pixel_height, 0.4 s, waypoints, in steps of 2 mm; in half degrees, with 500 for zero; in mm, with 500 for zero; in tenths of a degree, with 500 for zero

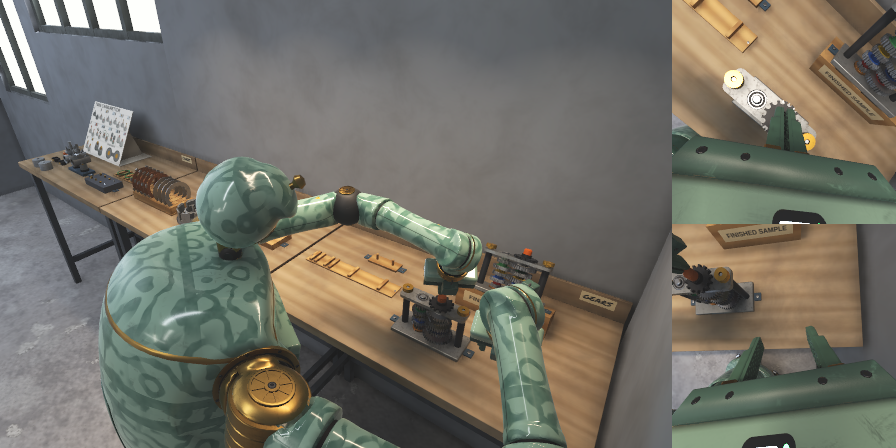R 310 610 573, 24 86 44, 88 -1 -48, 60. L 251 636 794, 7 87 50, 99 1 -15, 3. Base. Camera 1648, -1 49 87, 100 2 0

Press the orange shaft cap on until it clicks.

R501349520500500500500 L443288523500500500557 B500500500
